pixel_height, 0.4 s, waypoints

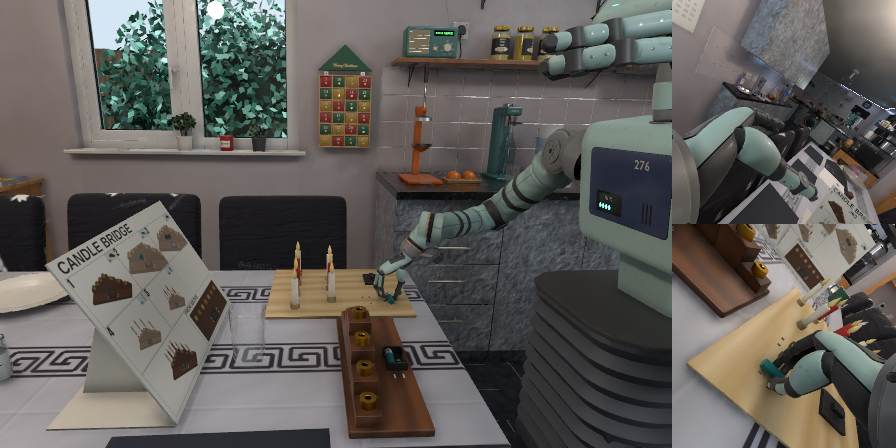R 144 444 960, 0 100 0, -100 0 -6, 14, tips 13 26 105, 20 52 106, 5 52 106. L 166 -40 324, -87 15 47, 48 4 88, 81, tips 13 10 103, 18 -89 104, 3 -89 105. Base. Camera 464, 0 26 97, 100 -2 0

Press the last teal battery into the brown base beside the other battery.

R389294023500500500486t501515496i499492498m500492497 L558062504 B500500500
